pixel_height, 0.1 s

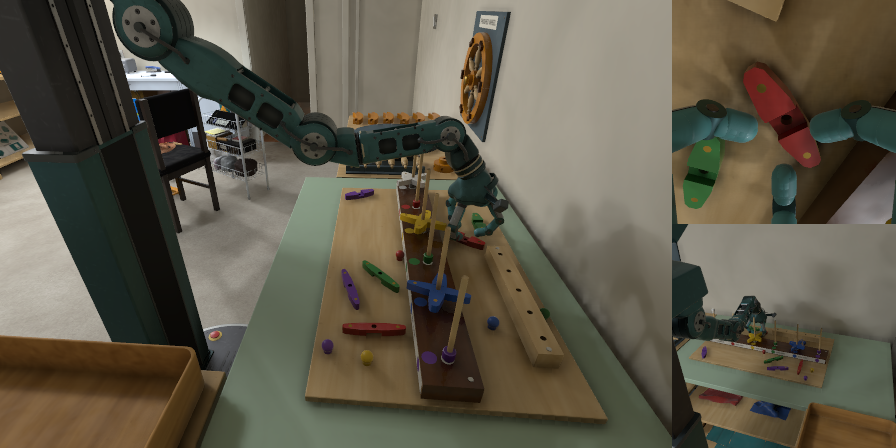R 288 452 709, 0 100 0, -97 0 23, 40, tips 0 -29 137, 25 14 136, -25 14 136. Base. Camera 476, -1 51 86, 100 1 0

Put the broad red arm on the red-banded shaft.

R462237014500500500500t500500500i500500500m500500500 B500500500
